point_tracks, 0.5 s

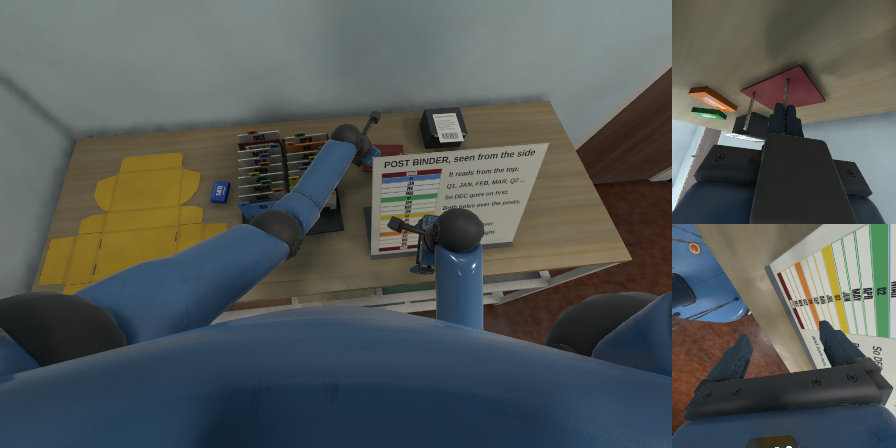R 197 57 721, -2 21 98, 16 -96 21, 94. L 117 -210 938, 41 -3 91, -70 -66 29, 5. Base. Head 0 66. Camera 845, 0 -41 -91
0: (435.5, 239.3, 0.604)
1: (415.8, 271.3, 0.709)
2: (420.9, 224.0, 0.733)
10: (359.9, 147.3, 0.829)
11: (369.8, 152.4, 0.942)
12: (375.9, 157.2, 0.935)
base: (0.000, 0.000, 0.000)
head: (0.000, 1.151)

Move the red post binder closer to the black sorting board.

0: (435.5, 239.5, 0.603)
1: (415.8, 271.4, 0.709)
2: (420.9, 224.1, 0.733)
10: (361.0, 137.2, 0.791)
11: (371.9, 144.2, 0.903)
12: (376.9, 148.1, 0.898)
